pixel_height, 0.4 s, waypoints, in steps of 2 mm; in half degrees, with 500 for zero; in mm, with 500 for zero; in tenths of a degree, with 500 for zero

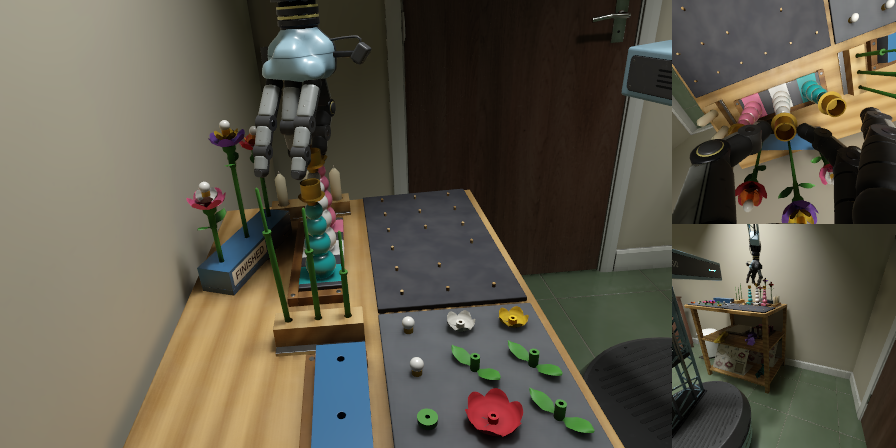R -63 247 752, -2 100 -5, -38 -5 -92, 34, tips 0 -30 176, 30 106 171, 0 28 178, -30 103 173. Base. Camera 1252, -4 46 89, 100 10 0

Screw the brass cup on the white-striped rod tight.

R309146502500415500502t500500500i500518486m500500500r500520485 B500500500
